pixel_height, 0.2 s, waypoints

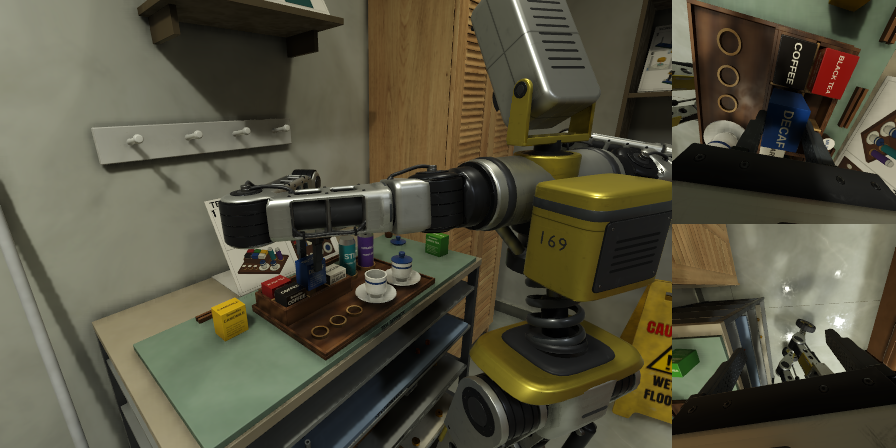R 638 304 962, 0 100 0, 81 0 -58, 110. L -80 362 790, -1 100 0, -71 -1 71, 47. Base. Camera 501, -1 31 95, 100 4 0

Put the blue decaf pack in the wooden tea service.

R555211197 L310273109500500500499 B500500500
